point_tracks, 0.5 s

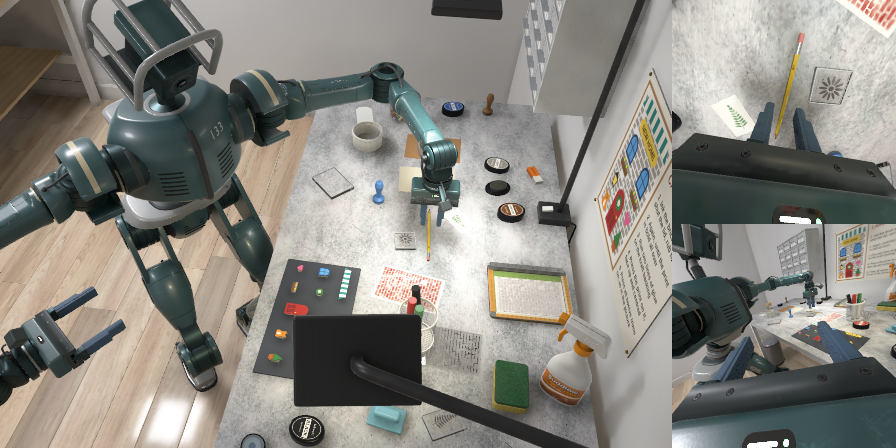R -415 154 1023, 72 -52 47, 70 52 -50, 90. L 235 -10 1420, 2 68 73, -99 -8 11, 28. Base. Camera 1086, -2 -68 -73
0: (37.8, 351.3, 0.968)
1: (87.3, 291.5, 1.051)
2: (118.0, 328.0, 0.996)
10: (435.1, 183.5, 1.332)
11: (420.4, 218.3, 1.423)
12: (439.8, 219.8, 1.417)
base: (0.000, 0.000, 0.000)

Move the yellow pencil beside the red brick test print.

0: (37.7, 351.3, 0.967)
1: (87.2, 291.4, 1.051)
2: (117.9, 327.9, 0.996)
10: (433.7, 192.2, 1.353)
11: (419.3, 226.0, 1.443)
12: (438.5, 227.6, 1.438)
